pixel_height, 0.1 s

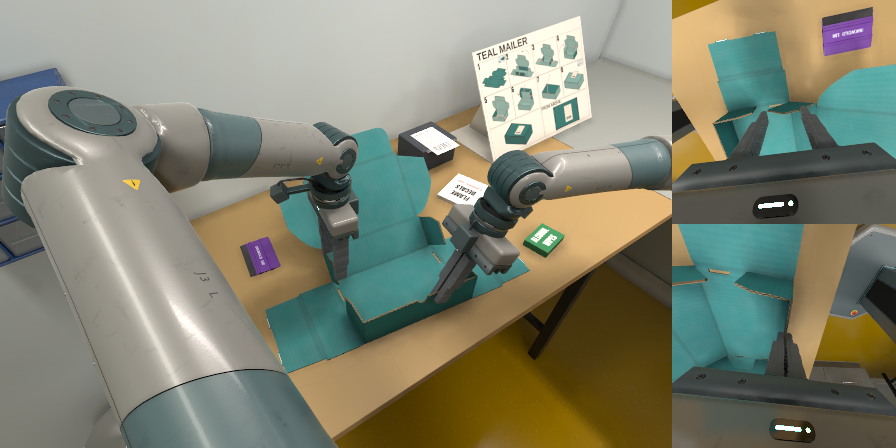R 158 629 430, -37 92 -16, 38 -1 -93, 3. L -41 600 499, -3 100 1, -37 -2 93, 60. Base. Camera 692, -4 71 71, 100 6 0

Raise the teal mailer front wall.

R438296051501503499497 L339271089497499500484 B500500500
